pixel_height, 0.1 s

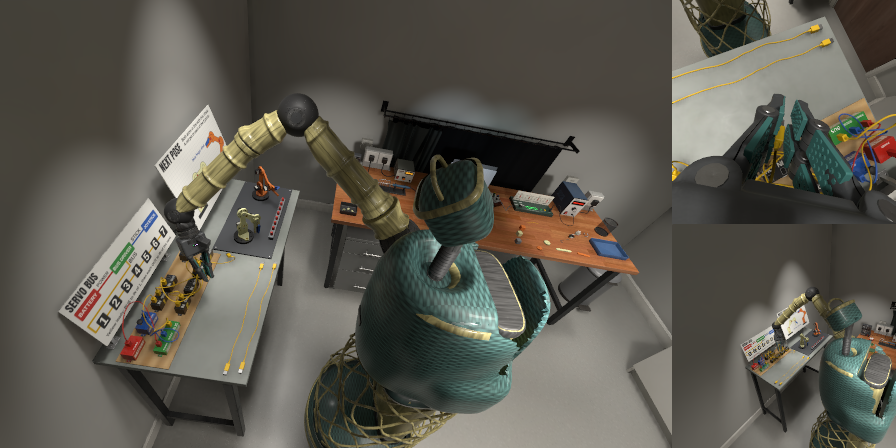R -309 956 659, 33 87 -36, -72 -2 -69, 11. Base. Camera 1140, 10 70 71, 99 -15 0

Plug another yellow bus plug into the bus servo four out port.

R194263182519474522489 B500500500
